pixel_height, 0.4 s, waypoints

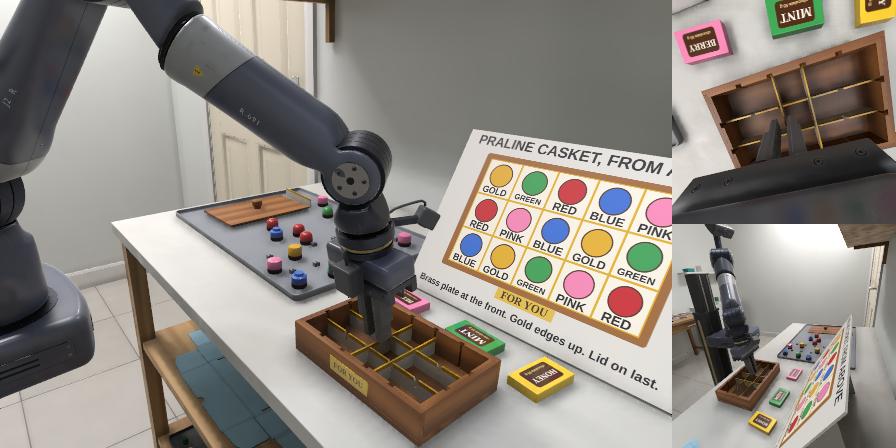R 56 339 537, 14 98 11, 63 0 -78, 12. Base. Camera 393, 0 34 94, 100 -1 0

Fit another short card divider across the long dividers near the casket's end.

R363282087501484497502 B500500500
